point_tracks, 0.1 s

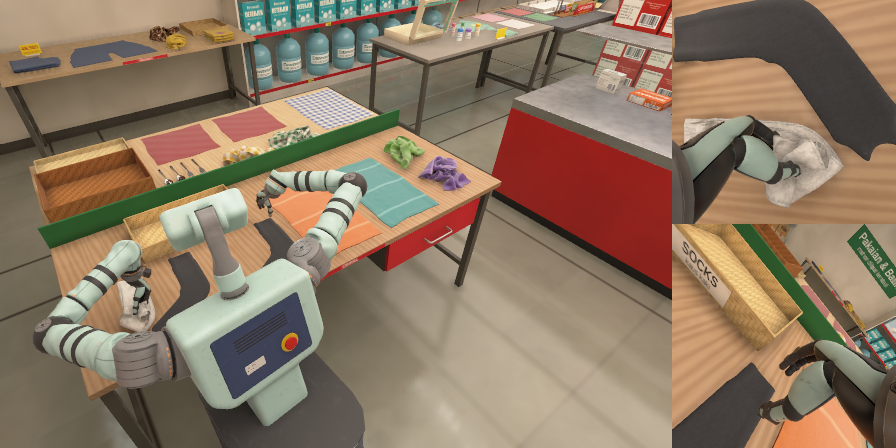R -275 -54 1575, 0 77 64, -65 -49 59, 50, tips 13 8 105, 17 71 105, 4 71 106. L -627 276 1279, -11 98 -15, -9 -16 -98, 4, tips 12 -28 105, 18 -44 105, 1 -44 105. Base. Camera 1814, 0 -77 -64
0: (261.0, 183.6, 1.498)
1: (269.6, 213.4, 1.554)
2: (259.8, 205.0, 1.596)
3: (0.013, 0.008, 0.105)
4: (0.017, 0.071, 0.105)
5: (0.004, 0.071, 0.106)
10: (144.3, 272.1, 1.297)
11: (135.2, 310.2, 1.268)
12: (139.4, 309.8, 1.291)
13: (0.012, -0.028, 0.105)
14: (0.018, -0.044, 0.105)
15: (0.001, -0.044, 0.105)
base: (0.000, 0.000, 0.000)

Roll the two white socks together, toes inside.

0: (261.0, 183.6, 1.498)
1: (269.6, 213.4, 1.555)
2: (259.8, 205.0, 1.596)
4: (0.017, 0.070, 0.105)
10: (144.1, 271.5, 1.296)
11: (135.5, 309.5, 1.270)
12: (139.1, 309.2, 1.289)
13: (0.015, -0.046, 0.098)
14: (0.017, -0.038, 0.102)
15: (0.003, -0.043, 0.103)
